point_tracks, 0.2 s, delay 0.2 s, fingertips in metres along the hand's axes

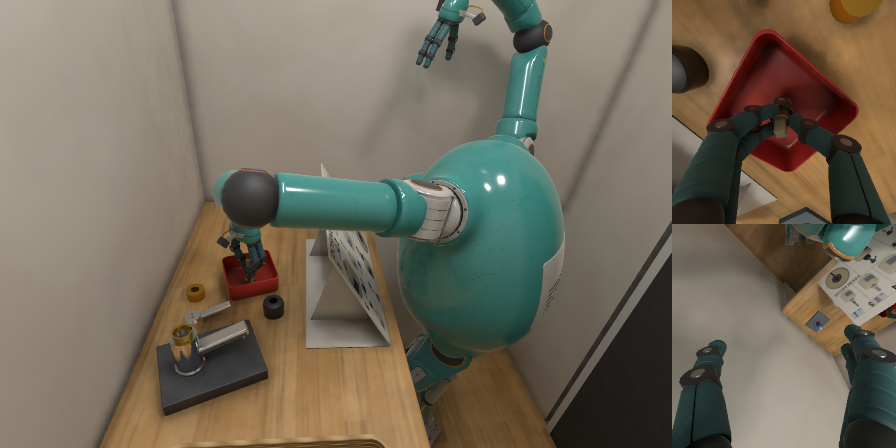R 271 -446 1011, -20 74 64, -64 40 -66, 126, tips 0 -75 146, 12 74 147, -12 74 147. L -233 108 997, -5 84 55, -82 -34 45, 9, tips 0 13 145, 12 -13 146, -12 -13 146. Base. Camera 703, 5 -84 -55
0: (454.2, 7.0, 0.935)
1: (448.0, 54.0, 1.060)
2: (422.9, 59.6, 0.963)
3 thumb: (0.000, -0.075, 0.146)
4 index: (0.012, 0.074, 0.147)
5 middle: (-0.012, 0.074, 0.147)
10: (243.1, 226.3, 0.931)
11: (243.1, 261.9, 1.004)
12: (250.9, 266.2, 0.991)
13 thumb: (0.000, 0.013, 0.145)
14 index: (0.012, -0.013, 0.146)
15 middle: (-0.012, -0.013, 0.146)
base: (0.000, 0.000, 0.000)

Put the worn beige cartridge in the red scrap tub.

0: (453.9, 7.0, 0.935)
1: (447.8, 53.9, 1.060)
2: (422.7, 59.6, 0.963)
10: (243.3, 226.9, 0.931)
11: (242.4, 261.9, 1.005)
12: (252.0, 267.2, 0.989)
13 thumb: (0.000, 0.017, 0.144)
14 index: (0.012, -0.018, 0.146)
15 middle: (-0.012, -0.017, 0.146)
